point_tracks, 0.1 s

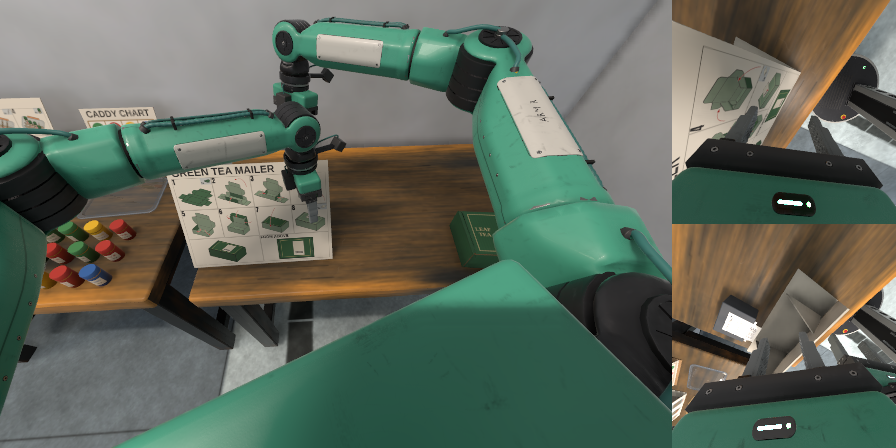R -109 -231 645, -11 72 69, 74 52 -43, 44. L -70 -45 604, 2 64 77, 36 71 -60, 76. Base. Head -24 52. Camera 1445, 0 -61 -79
0: (294.1, 87.4, 0.563)
1: (286.6, 132.6, 0.659)
2: (302.6, 141.4, 0.632)
10: (301.3, 165.5, 0.511)
11: (313.0, 218.4, 0.575)
12: (301.9, 192.7, 0.632)
base: (0.000, 0.000, 0.000)
head: (-0.417, 0.907)

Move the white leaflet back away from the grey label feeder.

0: (285.4, 88.1, 0.563)
1: (280.5, 134.7, 0.657)
2: (293.2, 143.1, 0.622)
10: (301.3, 165.6, 0.511)
11: (313.0, 218.4, 0.575)
12: (301.9, 192.7, 0.632)
head: (-0.415, 0.906)
